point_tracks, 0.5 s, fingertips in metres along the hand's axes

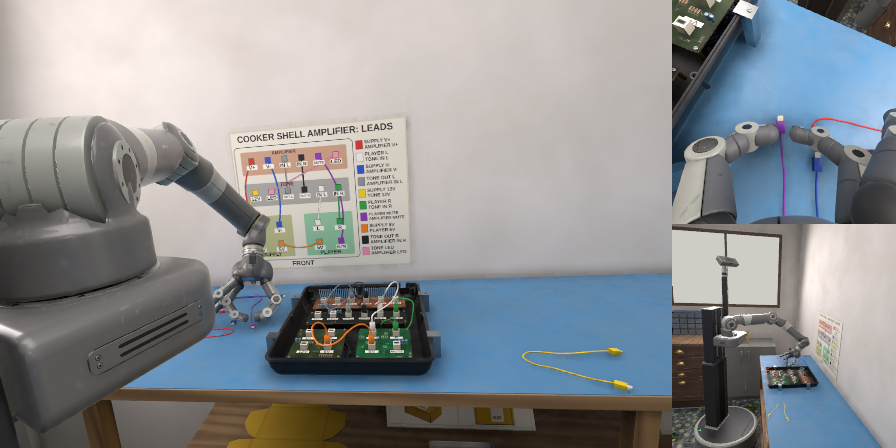R -223 252 971, 7 89 -45, -99 0 -16, 12, tips 0 -19 158, 30 125 157, 0 17 160, -30 124 157. Base. Camera 437, -8 -98 -19
0: (251.4, 275.5, 1.025)
1: (256.4, 318.8, 0.974)
2: (243.8, 319.3, 0.969)
3 thumb: (0.000, -0.019, 0.158)
4 index: (0.030, 0.125, 0.157)
5 middle: (0.000, 0.017, 0.160)
6 ring: (-0.030, 0.124, 0.157)
base: (0.000, 0.000, 0.000)

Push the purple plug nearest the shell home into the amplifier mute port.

0: (252.1, 280.8, 1.024)
1: (257.3, 324.4, 0.973)
2: (244.6, 325.0, 0.968)
4 index: (0.030, 0.125, 0.156)
5 middle: (0.000, 0.016, 0.160)
6 ring: (-0.030, 0.125, 0.157)
